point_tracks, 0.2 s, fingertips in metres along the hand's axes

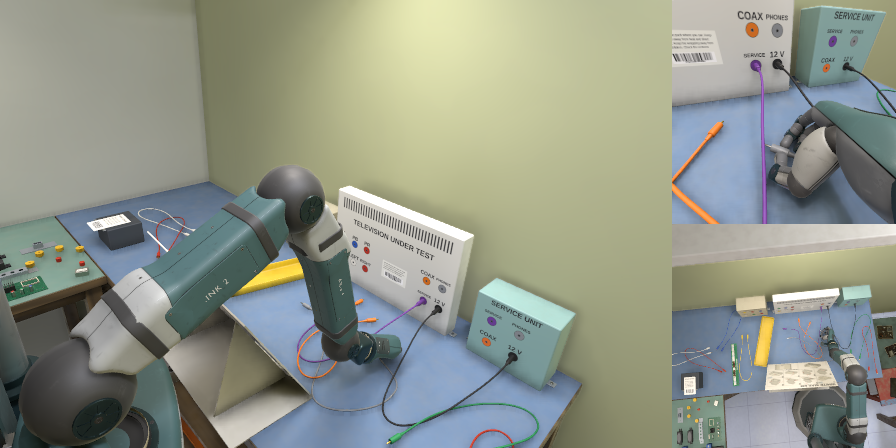R 102 309 1044, -9 44 90, 100 1 10, 1, tips 18 34 106, 19 56 108, 6 43 71. Base. Camera 720, 5 -90 -43
0: (386.9, 340.4, 0.937)
1: (372.8, 349.9, 1.043)
2: (381.3, 349.7, 1.045)
3 thumb: (0.018, 0.034, 0.106)
4 index: (0.019, 0.056, 0.108)
5 middle: (0.006, 0.043, 0.071)
base: (0.000, 0.000, 0.000)

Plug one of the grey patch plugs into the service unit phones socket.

0: (386.6, 344.3, 0.935)
1: (373.6, 350.1, 1.045)
2: (381.7, 350.1, 1.046)
3 thumb: (0.018, 0.035, 0.106)
4 index: (0.019, 0.054, 0.107)
